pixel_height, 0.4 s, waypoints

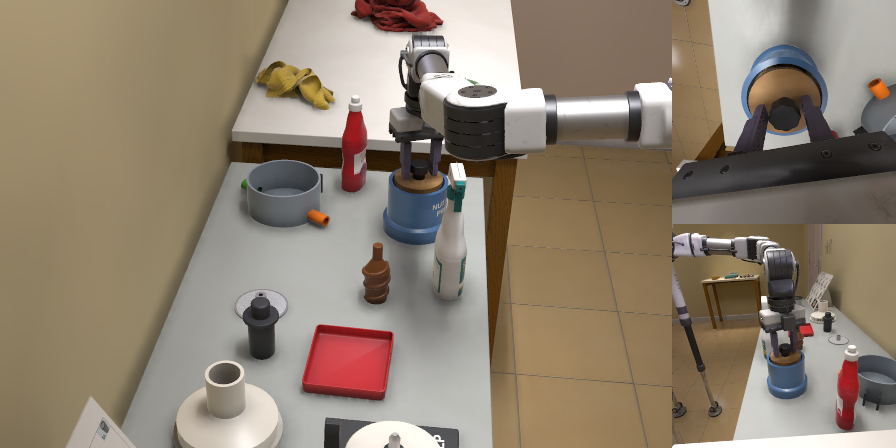R 162 866 1519, 0 100 -1, -96 0 -27, 42. Base. Camera 989, 1 54 84, 100 -1 0

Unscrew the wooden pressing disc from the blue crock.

R419169123500500500460 B500500500
